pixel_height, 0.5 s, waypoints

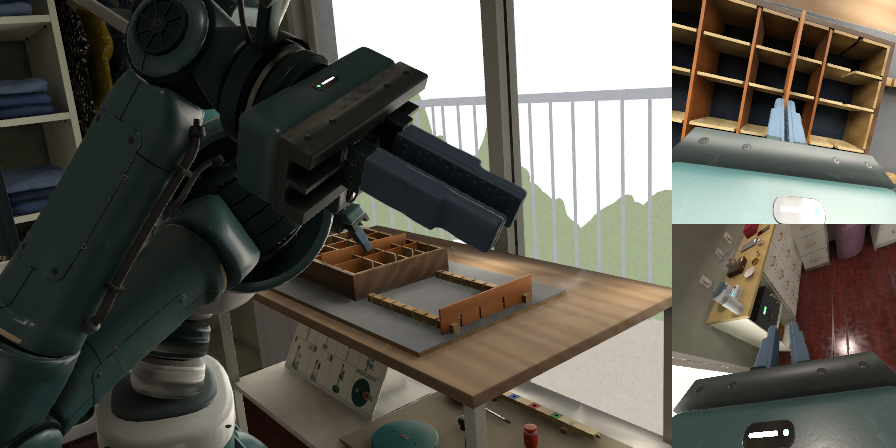R 68 75 314, 75 48 -46, -62 26 -74, 15. L 26 400 1471, 41 88 25, 52 0 -85, 2. Base. Camera 479, -2 23 97, 99 11 0

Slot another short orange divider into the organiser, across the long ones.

R487210404 L365256051500500500498 B500500500
